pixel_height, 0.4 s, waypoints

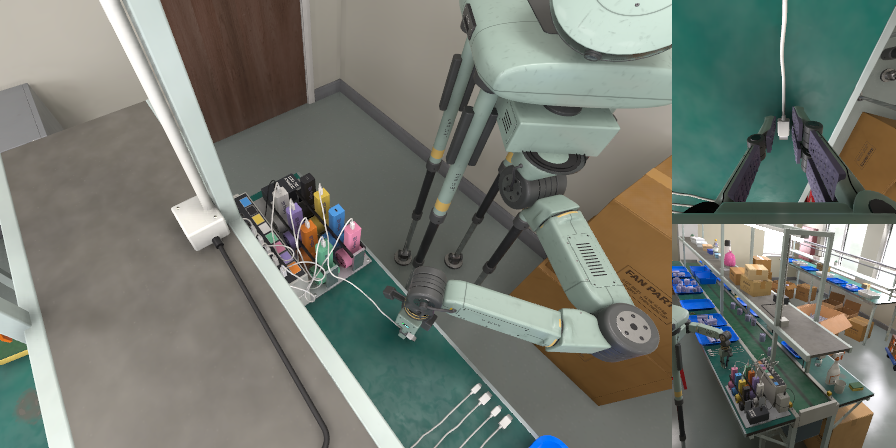R 186 897 298, 0 100 0, 62 0 78, 21. Base. Camera 928, 0 82 57, 100 0 0

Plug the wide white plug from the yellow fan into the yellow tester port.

R404329018500500500500 B501500500
